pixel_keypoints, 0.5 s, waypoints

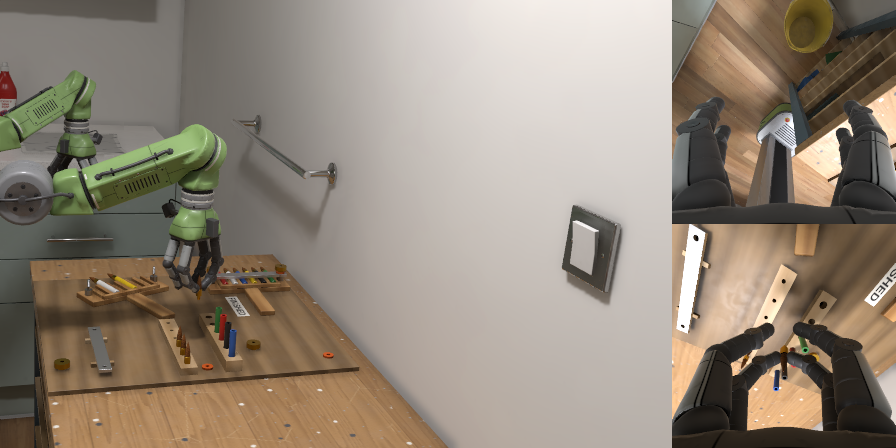R -267 110 1626, -9 96 27, 63 -16 76, 20, tips 18 -18 146, 18 18 147, -18 9 143, -18 -10 144. L -647 -82 2167, -9 96 27, 89 20 -40, 126, tips 18 74 147, 18 -74 147, -18 -74 147, -18 74 147. Base. Camera 701, 9 -96 -27

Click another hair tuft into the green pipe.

R382496510370590509387584511t500499500i500500500m500480489r500521489 L241379500 B500500500
